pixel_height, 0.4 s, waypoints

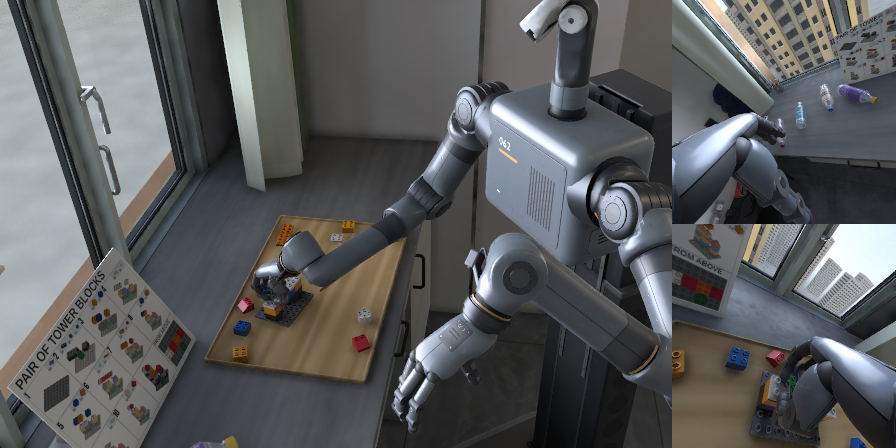R -234 1179 1370, -3 100 -1, -73 -2 69, 7, tips 17 28 108, 25 60 110, 6 44 67, -13 41 60. L 90 817 732, 0 100 0, 91 0 42, 96, tips 17 13 122, 29 -106 123, 6 -107 125, -18 -107 121. Base. Camera 1240, -4 58 82, 100 7 0

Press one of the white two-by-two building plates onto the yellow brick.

R271299064500500500493t501503499i500495497m500500500r500500500 L437391424 B500500500
